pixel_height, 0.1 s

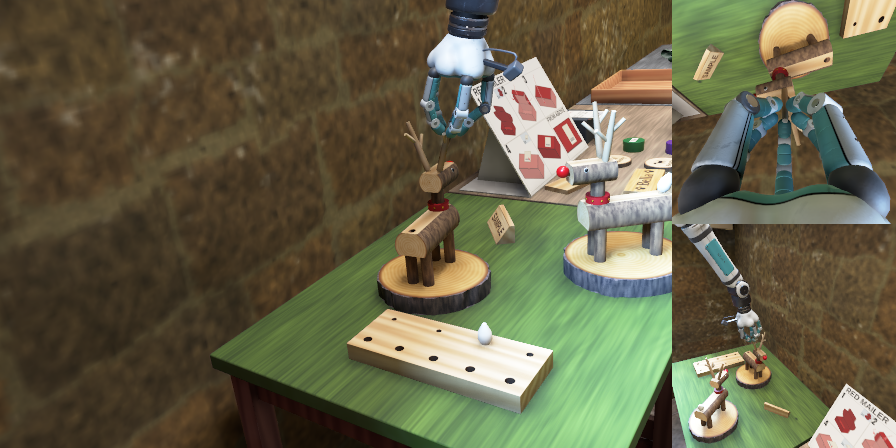R 156 256 1033, -21 97 13, -95 -24 22, 18, tips 0 -17 147, 16 -4 146, 10 14 146, -9 14 146, -15 -4 146. Base. Camera 544, -5 36 93, 99 13 0

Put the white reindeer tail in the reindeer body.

R449125289500500500499t500500500i500499500m499499500r500499500l500499500 B500500500
